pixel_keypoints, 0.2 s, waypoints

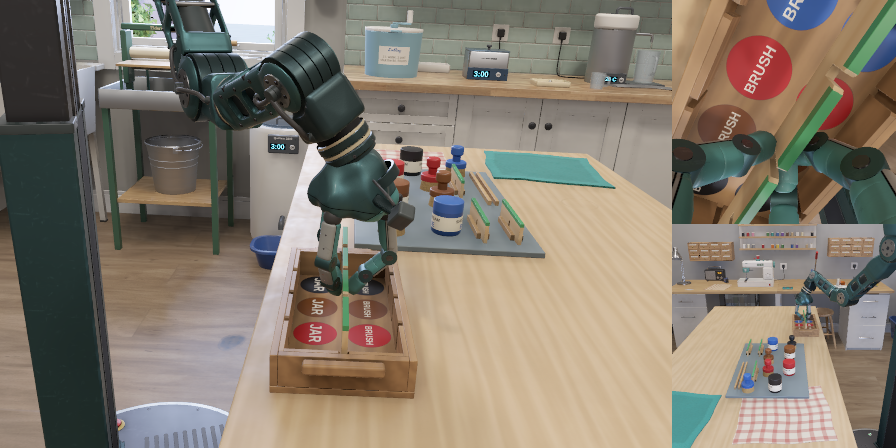R 5 67 699, -13 92 37, -99 -12 -4, 2, tips 0 -15 150, 6 3 151, -6 3 151. Base. Camera 1251, 4 -93 -35

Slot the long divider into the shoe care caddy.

R516445502513591501492587501t500510495i482489487m518489487
